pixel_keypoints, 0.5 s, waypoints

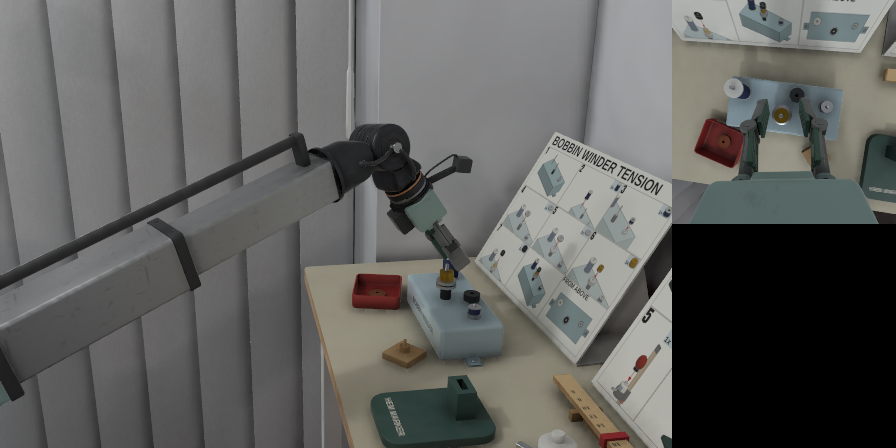R 187 49 1205, 54 71 45, 31 32 -89, 39. Base. Camera 576, 0 -94 -33

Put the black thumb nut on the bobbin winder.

R632477512629571502640593500
